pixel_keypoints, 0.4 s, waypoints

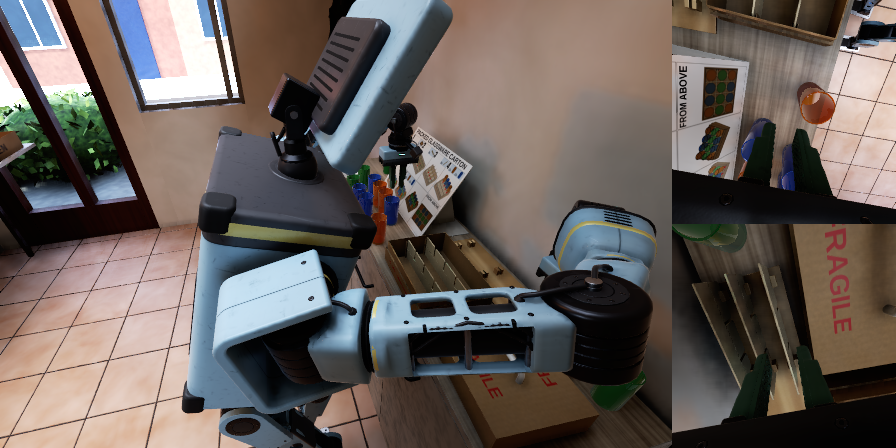R 474 169 699, 4 83 56, -98 14 -15, 26. L 194 -129 1032, 4 84 55, -98 13 -14, 18. Base. Camera 689, -3 -83 -56

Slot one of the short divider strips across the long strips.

R737551500 L558377529549431528561429528 B500500500
